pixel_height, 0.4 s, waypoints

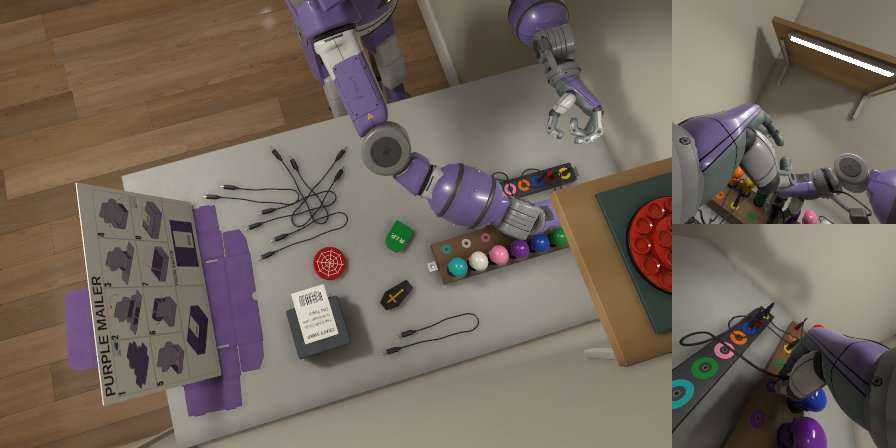R 464 1122 274, 6 100 -6, 94 -3 33, 0, tips 15 36 124, 16 56 125, 7 44 63, -10 42 56. L 474 930 393, -36 30 -88, -80 38 46, 10, tips 18 -29 106, 18 -65 108, 7 -44 74, -10 -40 66. Base. Camera 1181, 1 97 23, 100 -1 0

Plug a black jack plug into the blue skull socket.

R528222054499500501501t502517494i503484493m500500501r500499501 L566142251500500501501t500500500i501500500m500500500r500500499 B500500500
